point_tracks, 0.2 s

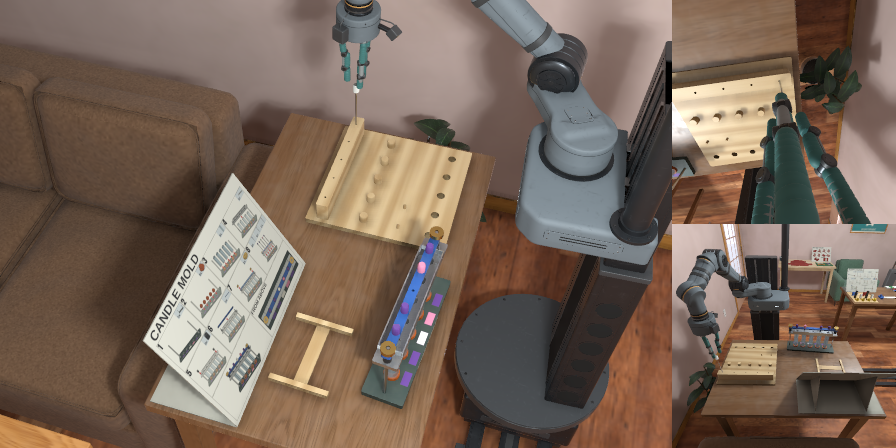R 49 -353 1919, 0 63 78, -31 -74 60, 30. Base. Camera 1498, -1 -62 -78
0: (356.8, 35.7, 1.826)
1: (358.9, 82.8, 1.904)
2: (352.2, 69.8, 1.934)
base: (0.000, 0.000, 0.000)

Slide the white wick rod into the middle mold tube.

0: (356.6, 41.3, 1.837)
1: (358.8, 87.6, 1.916)
2: (352.2, 74.5, 1.946)
